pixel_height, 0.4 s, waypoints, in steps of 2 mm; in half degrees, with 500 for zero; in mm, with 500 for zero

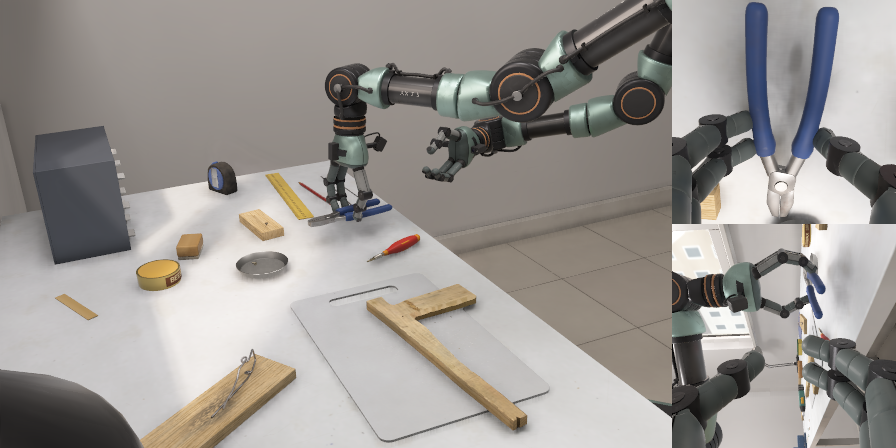R 174 447 1370, -66 -1 -75, -1 100 0, 27, tips 0 -23 146, 12 21 146, -12 21 146. L -3 489 1231, -6 100 -3, 54 0 -84, 41, tips 0 30 145, 12 -30 146, -12 -28 146. Camera 1302, -2 39 92, 100 6 0

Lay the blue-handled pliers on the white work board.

R432159428500500500501t500500500m500500500 L352226415515451517485t500474491i500521494m500522493
